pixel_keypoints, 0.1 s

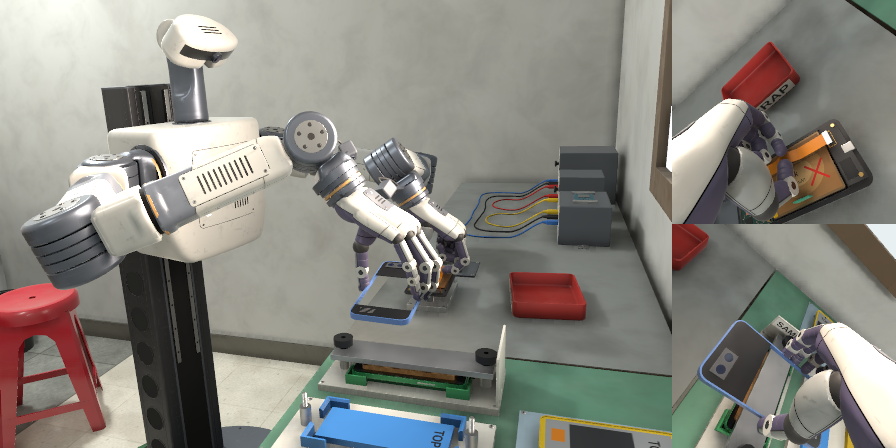R 78 82 794, 6 97 25, 94 3 -34, 71, tips 15 5 124, 20 92 125, 4 92 126, -13 86 121, -27 87 109. L 189 91 1055, 0 96 27, -95 -9 30, 0, tips 18 -36 106, 19 -56 107, 6 -43 70, -10 -41 62, -22 -40 56. Base. Camera 1235, -5 -97 -25

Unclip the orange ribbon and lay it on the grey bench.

R553459500529586497584591503t502553485i500468497m500483498r500494500l500500500 L606473499t500497498i500504498m500500500r500499499l500500500
